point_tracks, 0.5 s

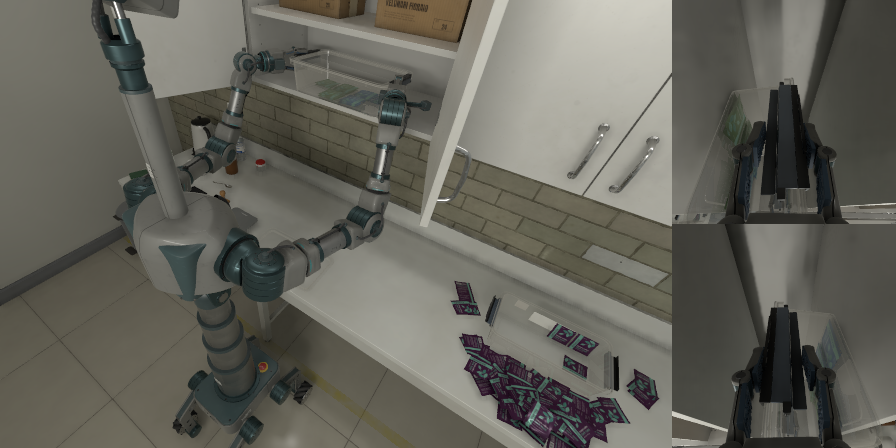R 196 -440 1014, 20 -64 74, -6 74 66, 42. L -123 -614 1173, 87 -29 41, 7 -73 -67, 42. Base. Camera 1120, 7 -74 -67
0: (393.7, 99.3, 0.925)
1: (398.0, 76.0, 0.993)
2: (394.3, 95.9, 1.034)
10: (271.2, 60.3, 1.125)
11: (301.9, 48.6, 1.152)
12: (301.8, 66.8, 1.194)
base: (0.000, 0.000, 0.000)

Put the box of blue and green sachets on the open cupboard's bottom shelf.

0: (401.9, 94.3, 0.969)
1: (405.0, 73.8, 1.040)
2: (401.5, 90.1, 1.075)
10: (283.5, 57.9, 1.166)
11: (312.6, 47.9, 1.198)
12: (312.3, 62.7, 1.233)
